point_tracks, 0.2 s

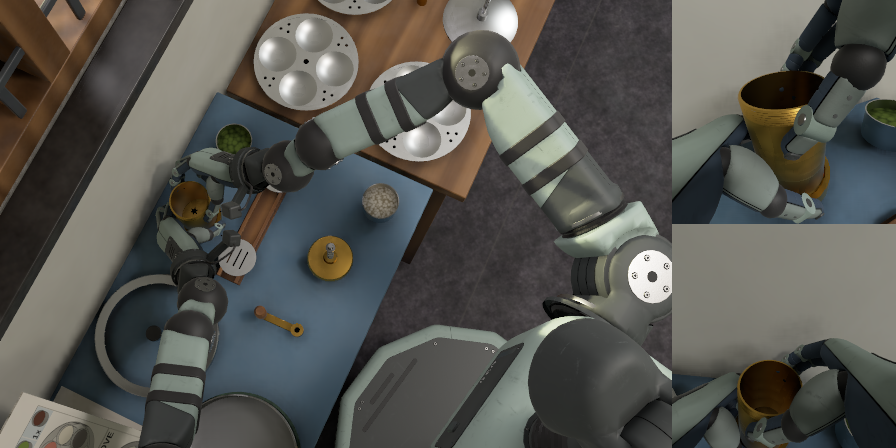R -217 -39 1225, -46 59 67, -67 -72 17, 53, tips 11 2 105, 20 68 106, 5 67 105, -9 34 51. L -219 -14 1293, 29 -41 86, 90 42 -10, 63, tips 12 -1 105, 20 -76 106, 6 -78 106, -9 -36 46. Base. Camera 1272, 1 -23 -97
0: (219.5, 144.9, 1.145)
1: (206.4, 214.4, 1.218)
2: (175.2, 179.9, 1.231)
3: (0.011, 0.002, 0.105)
4: (0.020, 0.068, 0.106)
5: (0.005, 0.067, 0.105)
6: (-0.009, 0.034, 0.051)
10: (161.4, 247.1, 1.189)
11: (220.4, 225.1, 1.289)
12: (173.8, 202.8, 1.297)
13: (0.012, -0.001, 0.105)
14: (0.020, -0.076, 0.106)
15: (0.006, -0.078, 0.106)
16: (-0.009, -0.036, 0.046)
base: (0.000, 0.000, 0.000)

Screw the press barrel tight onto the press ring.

0: (227.0, 158.7, 1.141)
1: (198.0, 216.1, 1.219)
2: (181.7, 181.6, 1.231)
3: (0.012, 0.002, 0.105)
4: (0.020, 0.069, 0.106)
5: (0.005, 0.068, 0.105)
6: (-0.009, 0.034, 0.052)
10: (161.3, 247.2, 1.191)
11: (216.4, 223.3, 1.291)
12: (178.4, 205.2, 1.298)
13: (0.016, -0.039, 0.100)
14: (0.017, -0.058, 0.106)
15: (0.006, -0.056, 0.103)
16: (-0.009, -0.036, 0.047)
